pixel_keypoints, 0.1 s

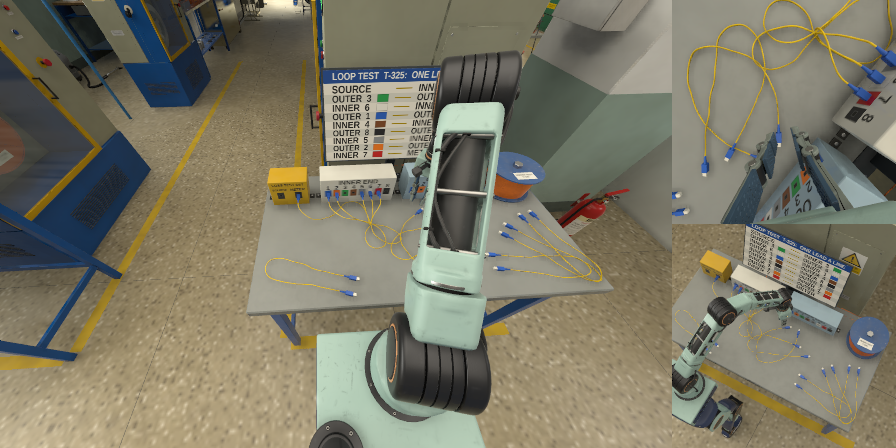R 310 -98 842, 1 60 80, -80 -47 36, 27. Base. Camera 701, 0 -61 -79

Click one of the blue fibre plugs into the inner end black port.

R610428485603472481593461490 B500500500
